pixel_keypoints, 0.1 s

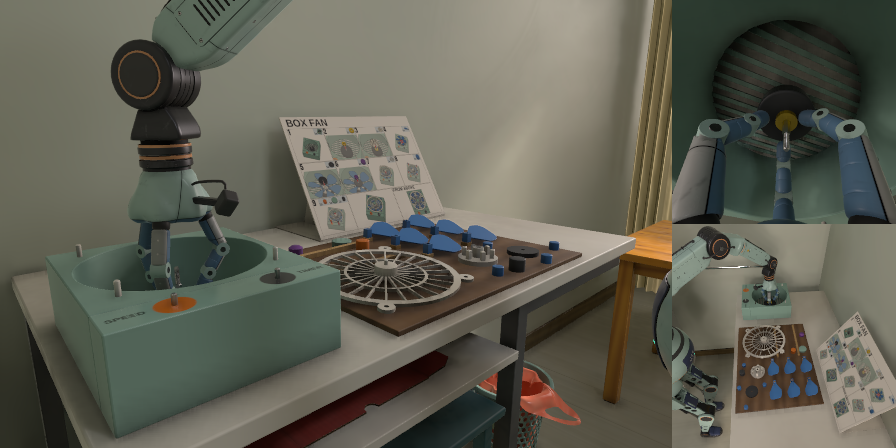R -196 80 576, 2 97 23, -86 13 -50, 40, tips 0 -28 146, 24 14 147, -24 14 147. Base. Camera 255, -2 -98 -22

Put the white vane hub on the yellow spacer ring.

R331396483367536486313550481t500500500i500500500m499500500 B500500500
